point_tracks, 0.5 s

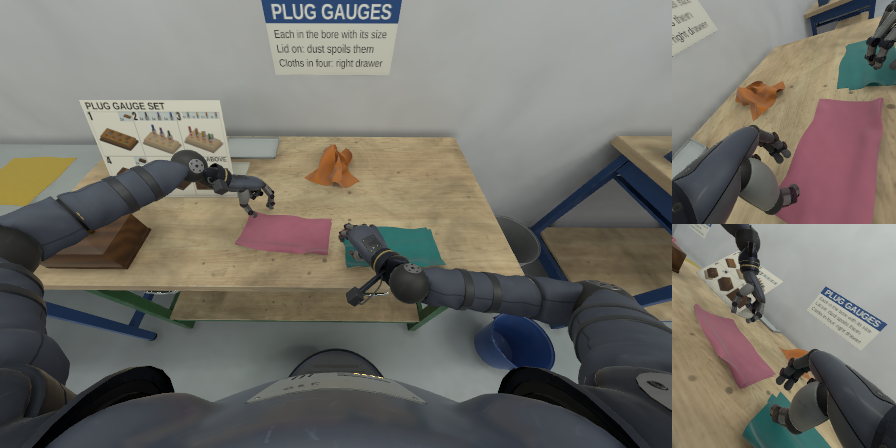R 35 58 610, -24 19 95, -40 -91 8, 27, tips 15 26 124, 24 68 126, 6 68 125, -10 40 66, -21 39 59. L -228 -46 687, 12 71 70, -71 55 -43, 37, tips 15 -21 124, 24 -73 125, 7 -73 125, -10 -40 66, -22 -39 59. Base. Head 0 54. Camera 1493, 0 -58 -81
0: (363.8, 239.1, 0.496)
1: (351.4, 252.3, 0.608)
2: (344.4, 236.5, 0.612)
3: (0.015, 0.026, 0.124)
4: (0.024, 0.068, 0.126)
5: (0.006, 0.068, 0.125)
6: (-0.010, 0.040, 0.066)
7: (-0.021, 0.039, 0.059)
10: (245.2, 174.6, 0.604)
11: (252.7, 213.1, 0.675)
12: (268.7, 203.3, 0.700)
13: (0.015, -0.021, 0.124)
14: (0.024, -0.073, 0.125)
15: (0.007, -0.073, 0.125)
16: (-0.010, -0.040, 0.066)
17: (-0.022, -0.039, 0.059)
base: (0.000, 0.000, 0.000)
head: (0.002, 0.949)

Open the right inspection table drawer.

0: (396.7, 291.7, 0.465)
1: (370.5, 285.0, 0.581)
2: (363.6, 269.5, 0.572)
7: (-0.022, 0.039, 0.060)
10: (252.7, 179.1, 0.594)
11: (256.5, 215.7, 0.672)
12: (275.8, 207.7, 0.690)
13: (0.015, -0.019, 0.124)
14: (0.024, -0.075, 0.125)
15: (0.007, -0.075, 0.125)
17: (-0.021, -0.040, 0.058)
